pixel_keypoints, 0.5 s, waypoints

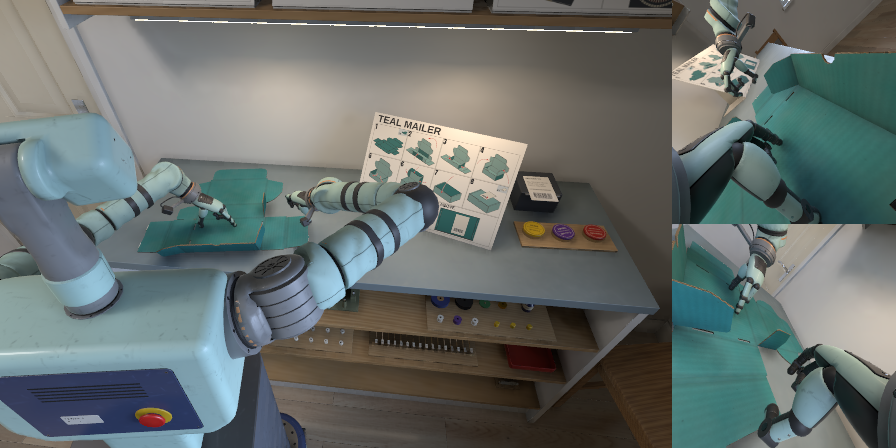R -112 -28 1120, -13 57 81, -66 -66 36, 30, tips 15 10 91, 13 70 91, 5 37 62. L -355 3 1148, 2 71 70, -100 4 -1, 61, tips 13 11 102, 13 -87 104, 5 -37 63. Base. Camera 820, -1 -71 -71

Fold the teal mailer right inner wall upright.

R473459526476507522463487525t499500500i500500500m500499500 L373460507372505507394503507t501494501i501513503m500501500 B500500500
